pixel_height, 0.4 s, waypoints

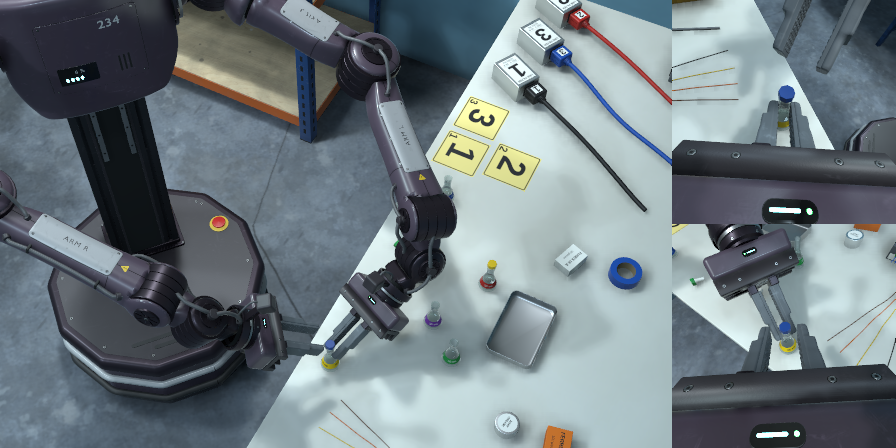R -47 1429 748, 79 58 17, 21 0 -98, 29. L -9 1483 759, -66 57 -49, -60 0 80, 12. Camera 1527, 0 83 56, 100 1 0

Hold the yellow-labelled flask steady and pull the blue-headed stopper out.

R313338096500501498500 L335347044500500500488
